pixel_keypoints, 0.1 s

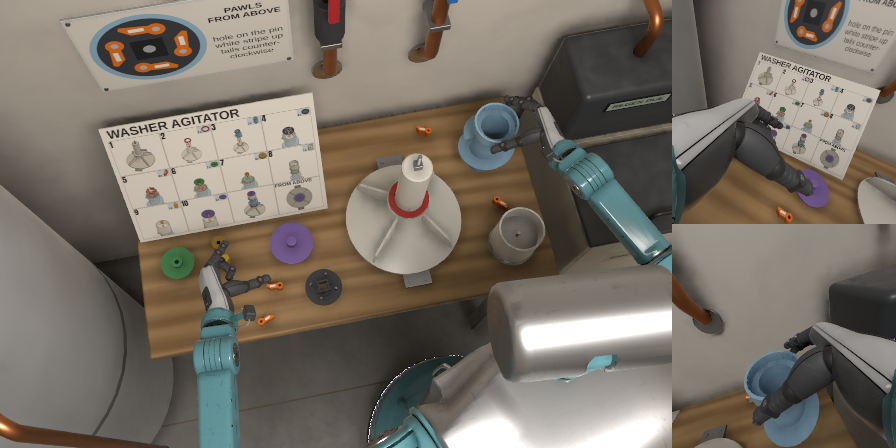R 346 -206 1509, -79 -8 61, 32 -90 29, 96, tips 15 -12 123, 21 106 124, 4 106 125. L -178 73 1401, 52 -42 75, 77 60 -20, 64, tips 15 7 124, 15 -100 125, 6 -44 74. Base. Camera 1541, 0 -32 -95

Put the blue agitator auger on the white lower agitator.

R716350505653387505667315505t500500500i500500500m500500500 L367601500425576500390535500t500500500i500499500m500500500 B500500500
